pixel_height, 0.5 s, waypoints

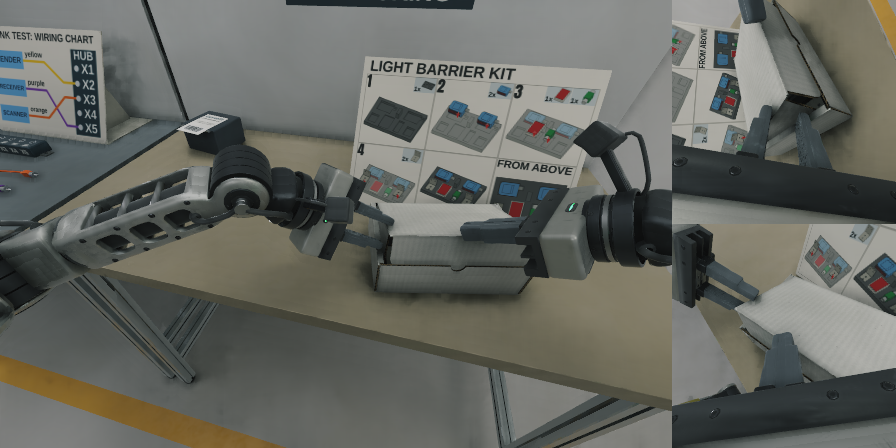R 179 256 270, -58 57 58, 70 0 71, 0. L 63 290 307, 79 57 23, -41 77 -48, 28. Base. Head 10 42. Camera 393, 0 67 74, 100 0 0

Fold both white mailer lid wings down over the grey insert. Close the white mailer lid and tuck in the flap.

R463215132500502500500 L378231103500500500499 B500500500
